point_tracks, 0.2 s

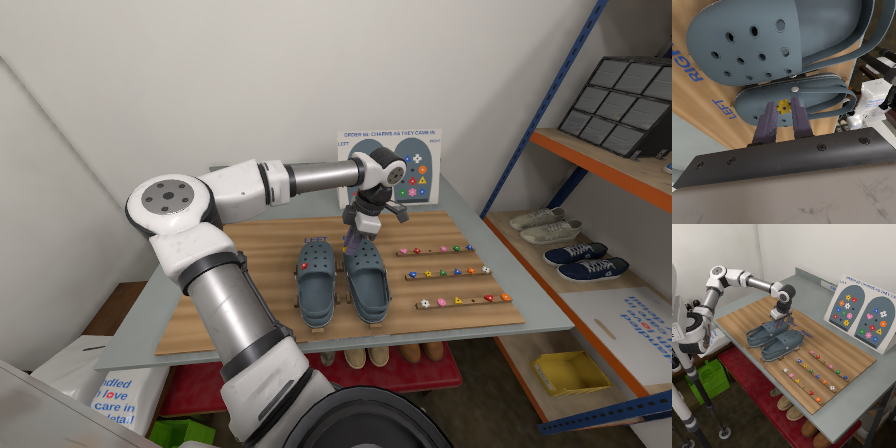R 35 59 580, -30 78 55, 11 60 -79, 20. Base. Camera 572, 0 -75 -66
0: (365.6, 207.9, 0.514)
1: (347.1, 240.6, 0.596)
2: (349.6, 251.2, 0.564)
base: (0.000, 0.000, 0.000)

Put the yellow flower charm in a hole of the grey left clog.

0: (352.0, 211.9, 0.509)
1: (333.7, 247.1, 0.581)
2: (334.7, 252.4, 0.565)
